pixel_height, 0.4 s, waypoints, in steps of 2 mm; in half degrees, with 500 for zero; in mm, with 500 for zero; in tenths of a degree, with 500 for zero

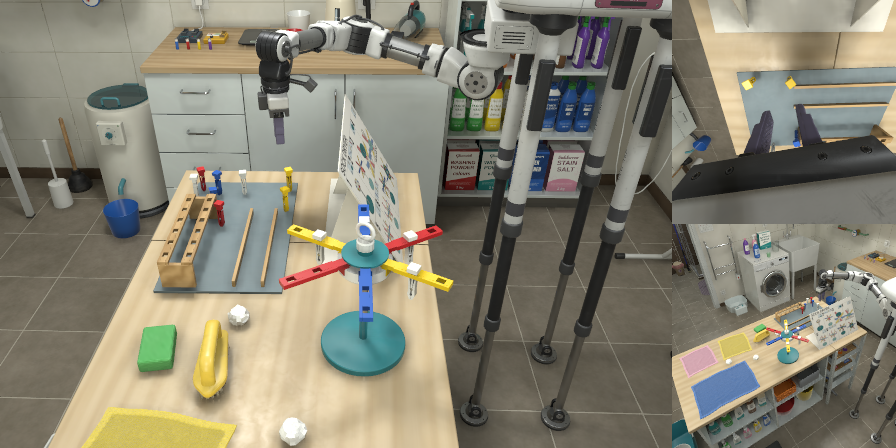R -147 657 1349, 0 100 0, 17 0 -98, 33. Base. Camera 1741, 0 57 82, 100 1 0

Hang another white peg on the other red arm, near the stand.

R241154496501508500500 B500500500
